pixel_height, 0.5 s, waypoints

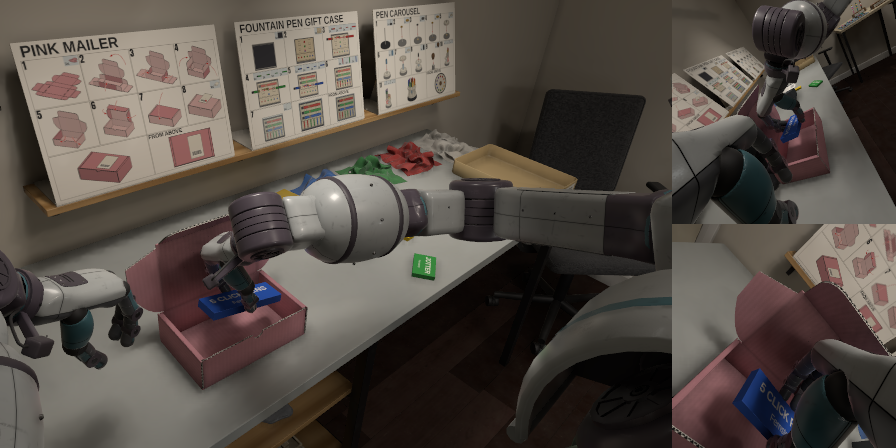R -117 642 770, 20 96 18, -68 0 73, 44, tips 21 23 153, 30 89 155, 6 86 154. L -266 583 563, 7 98 16, -45 17 -88, 24, tips 21 -36 153, 30 -80 154, 6 -81 154. Base. Camera 763, 5 52 85, 100 -10 0

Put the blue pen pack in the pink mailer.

R234310080500500500484t501516497i500486497m500498499 L110344180500500500501t500500500m500500501 B500500500
